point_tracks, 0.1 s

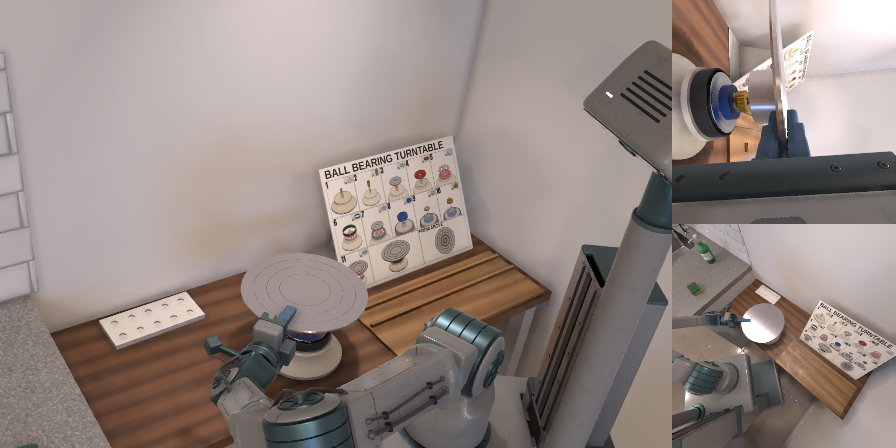R -88 171 1366, 32 -48 82, 12 -84 -53, 6. Base. Camera 1060, 10 -83 -54
0: (262.2, 354.3, 1.268)
1: (287.5, 319.6, 1.373)
2: (288.7, 308.9, 1.359)
base: (0.000, 0.000, 0.000)

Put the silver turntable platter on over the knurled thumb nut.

0: (266.7, 354.3, 1.274)
1: (292.1, 316.8, 1.376)
2: (292.9, 308.8, 1.365)
